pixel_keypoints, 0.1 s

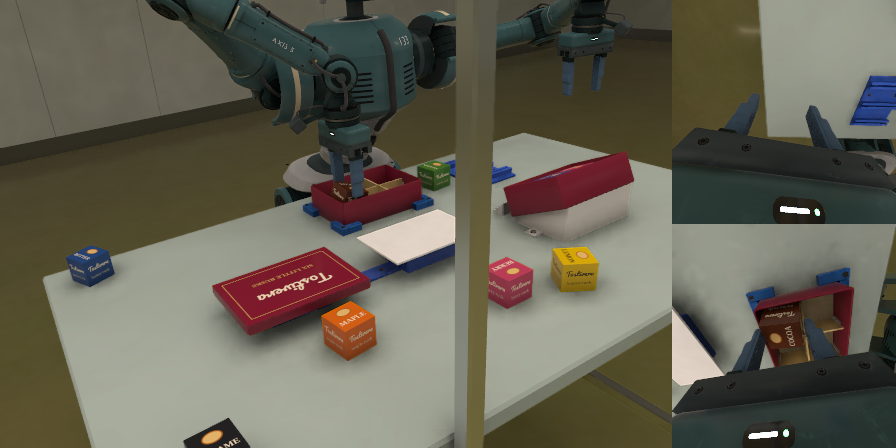R 23 -73 1097, 9 90 42, -52 -32 80, 55. L 552 -307 1302, 8 91 42, -94 21 -28, 66. Base. Camera 469, -8 -90 -42

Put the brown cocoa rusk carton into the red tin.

R505354500523455497499437504 L748211499727299499758290499 B500500500
